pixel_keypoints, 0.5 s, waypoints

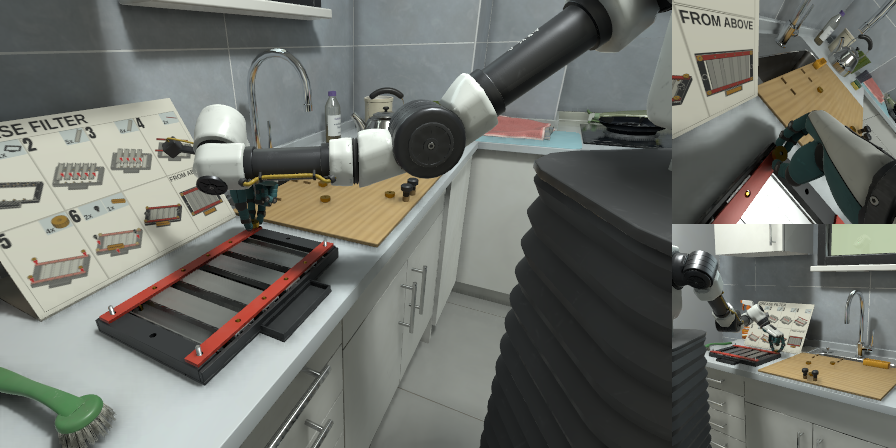R -170 -7 760, 2 91 42, 18 -42 89, 19, tips 15 30 124, 24 64 125, 6 63 126, -10 43 56, -22 42 51. Base. Camera 359, -2 -90 -43

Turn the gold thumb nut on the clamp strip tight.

R409407501422498502411489498t500496500i500504500m500505500r500500501l500499502
